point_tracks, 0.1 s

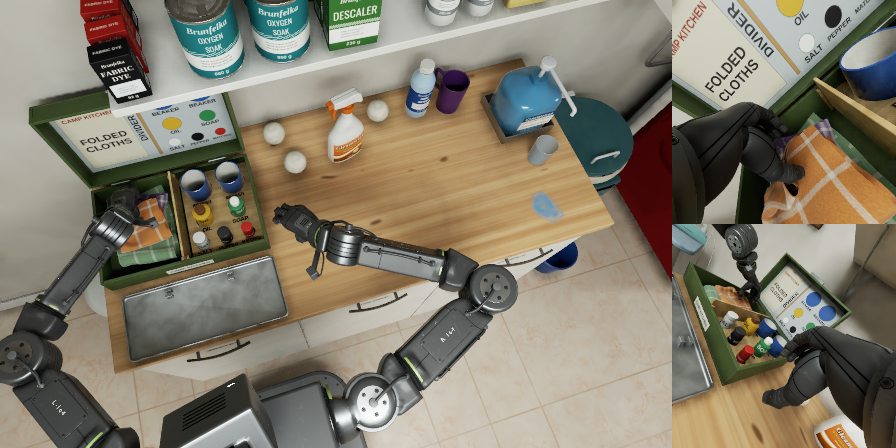R -110 12 1076, -28 14 95, -73 -67 -12, 53, tips 13 7 105, 18 72 105, 3 72 105, -10 73 102, -23 72 93. L -511 -42 1189, -6 21 98, 29 94 -18, 50, tips 13 -8 105, 18 -71 105, 4 -71 105, -10 -71 102, -24 -73 92. Base. Camera 2077, 1 -37 -93
0: (298.4, 220.9, 0.962)
1: (299.3, 238.7, 1.080)
2: (276.1, 217.9, 1.072)
3: (0.013, 0.007, 0.105)
4: (0.018, 0.072, 0.105)
5: (0.003, 0.072, 0.105)
6: (-0.010, 0.073, 0.102)
7: (-0.023, 0.072, 0.093)
10: (118.3, 194.1, 1.072)
11: (139.9, 219.4, 1.183)
12: (134.3, 194.0, 1.196)
13: (0.013, -0.008, 0.105)
14: (0.018, -0.071, 0.105)
15: (0.004, -0.071, 0.105)
16: (-0.010, -0.071, 0.102)
17: (-0.024, -0.073, 0.092)
base: (0.000, 0.000, 0.000)

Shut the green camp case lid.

0: (298.5, 220.9, 0.962)
1: (299.4, 238.7, 1.080)
2: (276.2, 217.9, 1.072)
3: (0.012, 0.007, 0.105)
5: (0.003, 0.071, 0.105)
7: (-0.023, 0.075, 0.091)
10: (111.2, 194.7, 1.071)
11: (133.6, 220.1, 1.182)
12: (128.0, 194.6, 1.195)
17: (-0.023, -0.072, 0.092)
